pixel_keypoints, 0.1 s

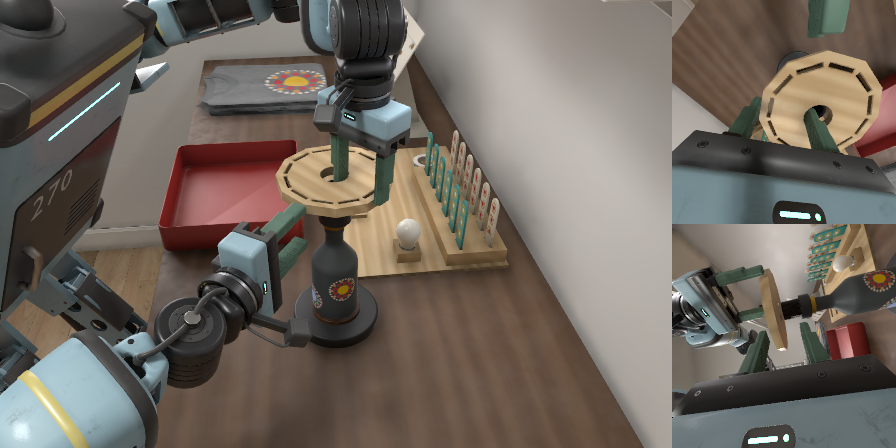R -51 7 712, 47 -54 70, 1 79 61, 44. L 32 -53 744, 0 79 61, -73 -42 54, 60. Base. Camera 695, -1 -79 -61

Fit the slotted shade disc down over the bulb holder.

R403595500 L527314498504425495544455503
